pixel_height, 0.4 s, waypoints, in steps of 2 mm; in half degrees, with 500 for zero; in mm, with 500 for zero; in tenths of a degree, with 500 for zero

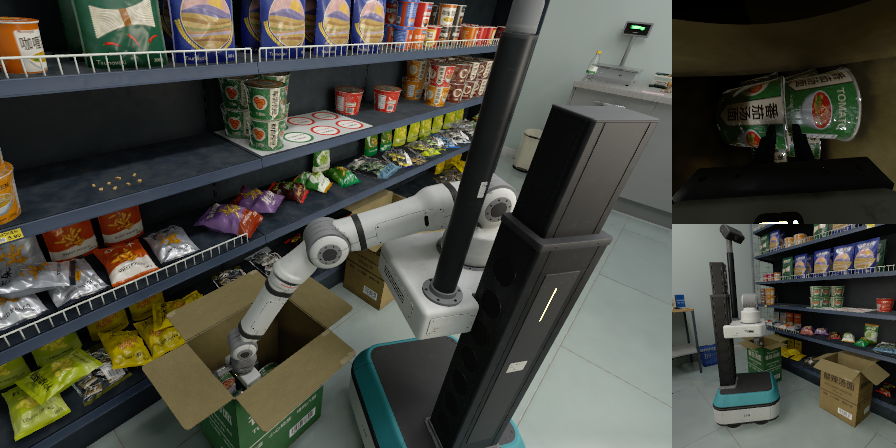R -201 1030 698, -6 100 7, -72 -9 68, 22. Base. Camera 1330, 4 52 85, 100 -8 0

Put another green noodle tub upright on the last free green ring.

R242390145500500500478 B500500500
